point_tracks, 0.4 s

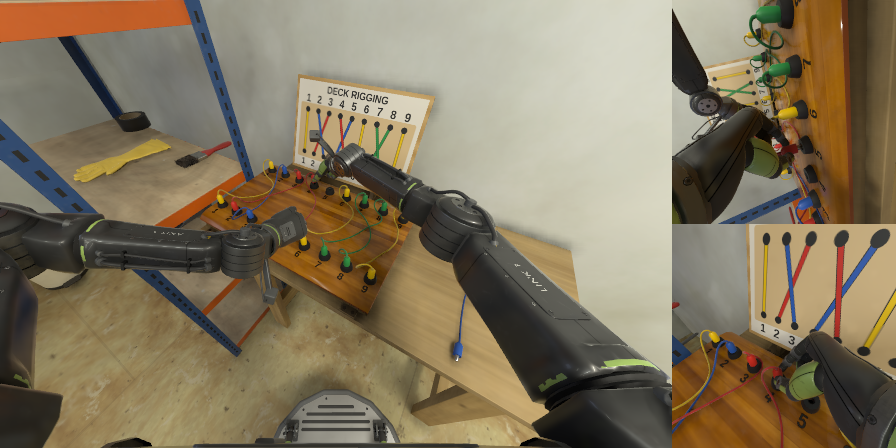R -67 -156 749, -60 42 68, 26 -70 66, 0, tips 15 37 124, 16 59 125, 6 45 63, -10 43 56, -22 42 51. L -135 9 587, -40 -12 91, -89 30 -35, 2, tips 15 -36 123, 16 -60 125, 7 -45 63, -10 -43 55, -22 -42 51. Base. Head 0 46. Camera 521, 0 -70 -72
0: (336.8, 153.6, 0.667)
1: (314.1, 178.0, 0.742)
2: (316.0, 174.6, 0.755)
3: (0.015, 0.037, 0.124)
4: (0.016, 0.059, 0.125)
5: (0.006, 0.045, 0.063)
6: (-0.010, 0.043, 0.056)
7: (-0.022, 0.042, 0.051)
10: (294.5, 234.0, 0.478)
11: (279.6, 227.8, 0.583)
12: (287.6, 225.2, 0.591)
13: (0.015, -0.036, 0.123)
14: (0.016, -0.060, 0.125)
15: (0.007, -0.045, 0.063)
16: (-0.010, -0.043, 0.055)
17: (-0.022, -0.042, 0.051)
base: (0.000, 0.000, 0.000)
head: (0.000, 0.800)

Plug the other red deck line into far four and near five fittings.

0: (336.3, 156.2, 0.670)
1: (314.1, 180.1, 0.747)
2: (316.2, 176.8, 0.760)
3: (0.020, 0.065, 0.111)
4: (0.022, 0.031, 0.111)
6: (-0.010, 0.044, 0.055)
10: (293.0, 236.0, 0.480)
11: (278.7, 229.6, 0.585)
12: (286.0, 227.2, 0.592)
13: (0.019, -0.063, 0.111)
14: (0.021, -0.032, 0.112)
17: (-0.021, -0.041, 0.051)
